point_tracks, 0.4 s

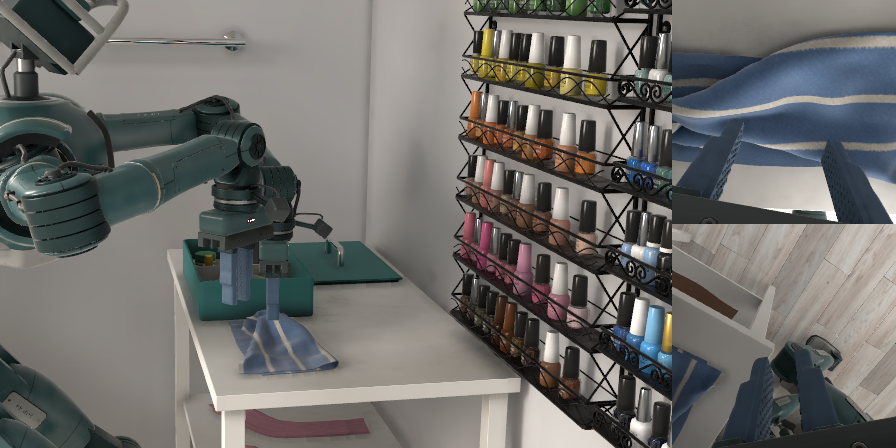R -138 96 1486, -3 98 20, -53 16 -83, 18. L -106 139 1803, -3 98 21, 6 21 -98, 60. Base. Camera 1273, 2 -98 -20
0: (236.0, 207.4, 1.462)
1: (243.5, 289.5, 1.502)
2: (226.7, 295.3, 1.470)
10: (272.9, 236.3, 1.779)
11: (271.8, 312.7, 1.764)
12: (271.8, 299.3, 1.842)
base: (0.000, 0.000, 0.000)

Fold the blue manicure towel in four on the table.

0: (236.1, 207.5, 1.462)
1: (243.5, 289.6, 1.502)
2: (226.8, 295.4, 1.470)
10: (283.4, 238.8, 1.762)
11: (285.1, 315.9, 1.747)
12: (279.4, 302.6, 1.824)
